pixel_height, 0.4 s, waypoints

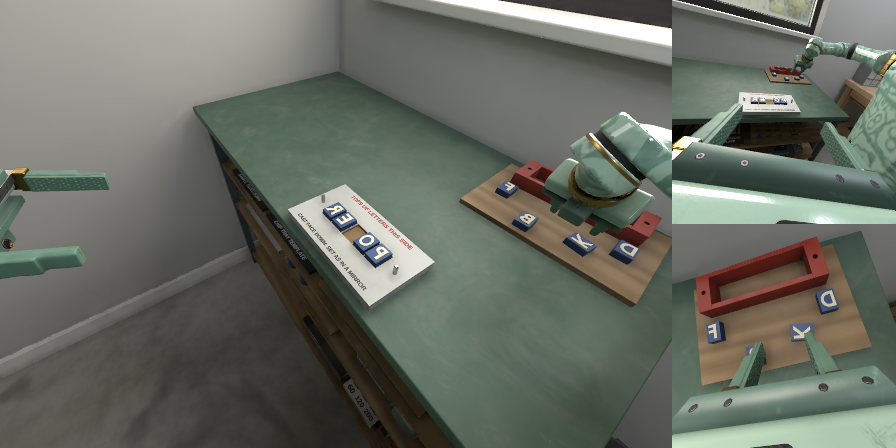R 417 348 354, 46 82 35, 58 2 -81, 56. L -277 218 225, 93 21 30, 30 2 -95, 110. Base. Camera 432, 0 72 70, 100 0 0

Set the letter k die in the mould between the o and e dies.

R598222075500516499500 L082214214 B500500500
